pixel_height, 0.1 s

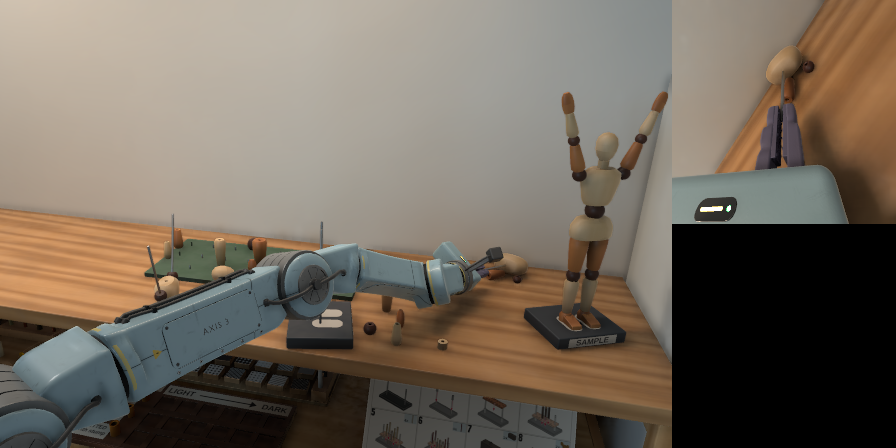R 319 495 1081, 70 18 69, 54 51 -67, 3. Camera 541, 1 34 94, 100 -2 0

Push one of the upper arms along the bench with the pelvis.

R479271046500499500497
